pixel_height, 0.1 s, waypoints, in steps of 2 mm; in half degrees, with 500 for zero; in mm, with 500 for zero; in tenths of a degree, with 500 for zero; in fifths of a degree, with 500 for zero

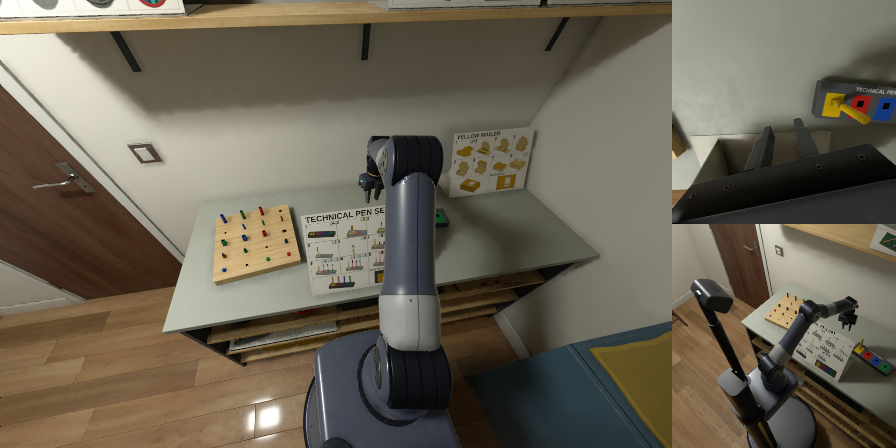R 143 610 657, 1 100 1, 91 -1 42, 30. Base. Head -9 49. Camera 1598, 0 76 65, 100 0 0

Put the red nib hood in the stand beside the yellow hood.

R337205485500449500500 B500500500 E503499
